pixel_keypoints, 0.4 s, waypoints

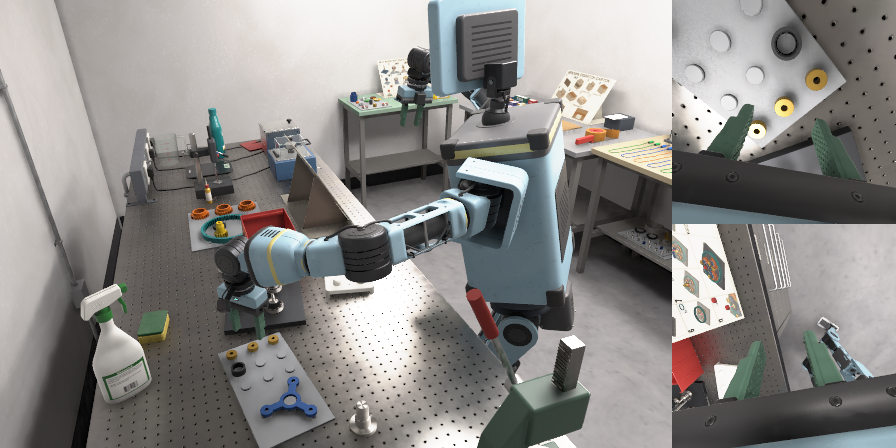R 249 -344 1655, -11 83 54, 95 -8 31, 41. L -211 254 1181, 5 88 46, -87 -18 45, 63. Base. Camera 833, -5 -89 -46

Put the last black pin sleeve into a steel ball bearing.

R579295500 L393629452387684455415700453 B500500500
